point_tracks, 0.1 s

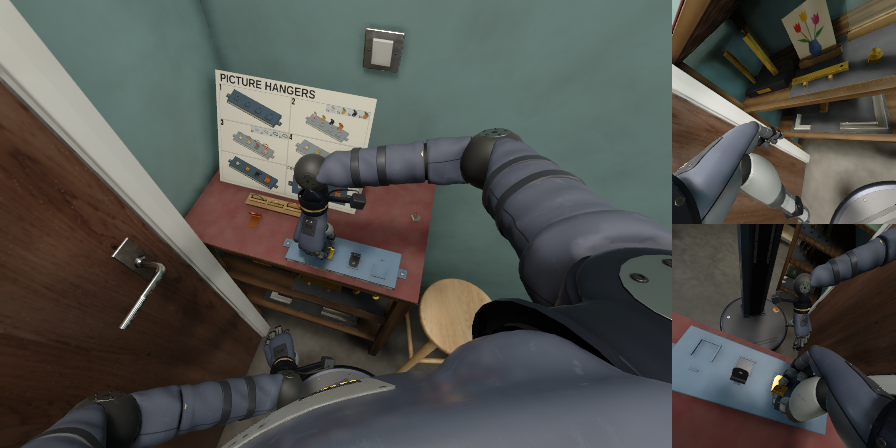R -17 56 720, 30 29 91, -41 90 -16, 4, tips 15 33 124, 16 61 125, 7 43 72, -10 41 64, -22 40 58. L -130 365 829, 0 54 84, 37 78 -50, 96, tips 15 12 123, 21 -106 124, 4 -106 125, -13 -107 122, -28 -104 102. Base. Head -21 57. Camera 1536, 0 -54 -84
0: (310.0, 233.0, 0.611)
1: (330.1, 241.4, 0.722)
2: (326.1, 250.1, 0.719)
3: (0.015, 0.033, 0.124)
4: (0.016, 0.061, 0.125)
5: (0.007, 0.043, 0.072)
6: (-0.010, 0.041, 0.064)
7: (-0.022, 0.040, 0.058)
10: (283.2, 343.0, 0.728)
11: (295.6, 372.2, 0.800)
12: (283.8, 331.3, 0.858)
13: (0.015, 0.012, 0.123)
14: (0.021, -0.106, 0.124)
15: (0.004, -0.106, 0.125)
16: (-0.013, -0.107, 0.122)
17: (-0.028, -0.104, 0.102)
base: (0.000, 0.000, 0.000)
head: (-0.375, 1.003)

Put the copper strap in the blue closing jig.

0: (309.9, 232.8, 0.611)
1: (330.1, 240.9, 0.722)
2: (326.0, 250.1, 0.718)
4: (0.016, 0.060, 0.125)
5: (0.007, 0.043, 0.073)
6: (-0.010, 0.041, 0.066)
7: (-0.021, 0.040, 0.059)
10: (283.2, 343.1, 0.728)
11: (295.7, 372.3, 0.800)
12: (283.9, 331.4, 0.858)
head: (-0.374, 1.001)
